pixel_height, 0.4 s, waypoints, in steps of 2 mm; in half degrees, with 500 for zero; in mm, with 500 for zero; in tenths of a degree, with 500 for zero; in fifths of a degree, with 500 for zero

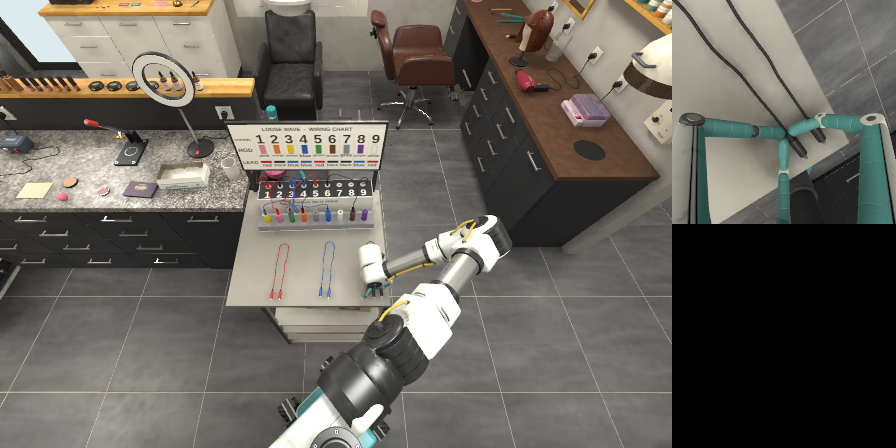R 148 1186 418, 11 99 -4, 45 -9 -89, 7, tips 0 -6 167, 11 7 168, -10 5 168. Base. Head -42 57. Camera 2045, 0 85 53, 100 0 0

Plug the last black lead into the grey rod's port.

R371289429500500504497t500505501i500500500m500501499 B500500500 E500500
